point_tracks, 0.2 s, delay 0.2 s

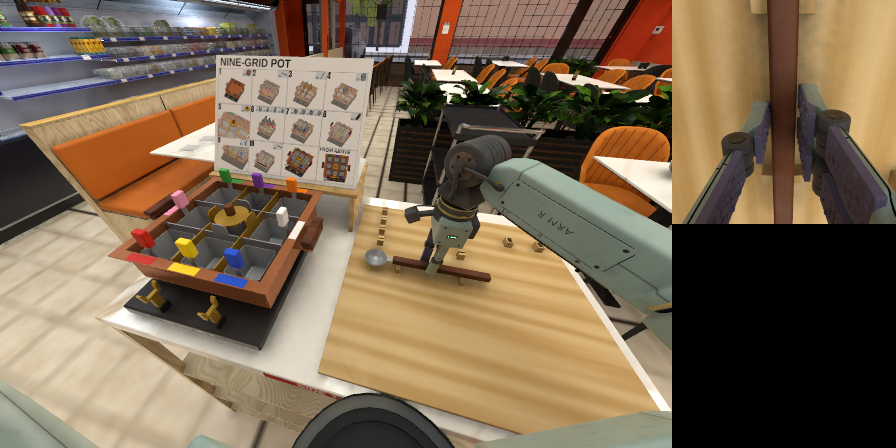R 218 88 508, 0 76 65, 25 -63 73, 20. Base. Camera 1343, 0 -76 -65
0: (448.5, 221.5, 0.430)
1: (431.6, 268.7, 0.494)
2: (430.5, 255.4, 0.523)
base: (0.000, 0.000, 0.000)

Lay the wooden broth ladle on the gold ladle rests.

0: (448.6, 221.5, 0.430)
1: (431.3, 265.3, 0.501)
2: (430.8, 258.5, 0.516)
